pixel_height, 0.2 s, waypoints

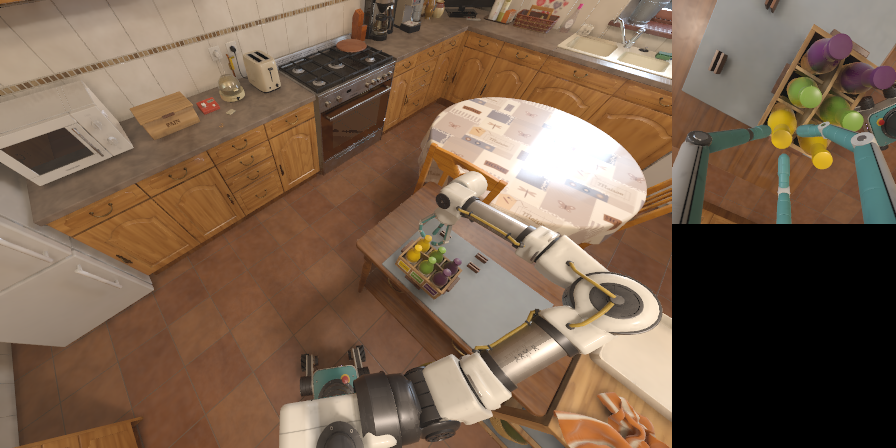R 376 783 445, -2 100 0, -75 -1 -66, 38, tips 0 -25 200, 22 13 200, -22 12 199. Base. Camera 980, 0 84 54, 100 0 0

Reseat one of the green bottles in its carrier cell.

R439240213500500499501t500500500i499500499m500500500 B500500500
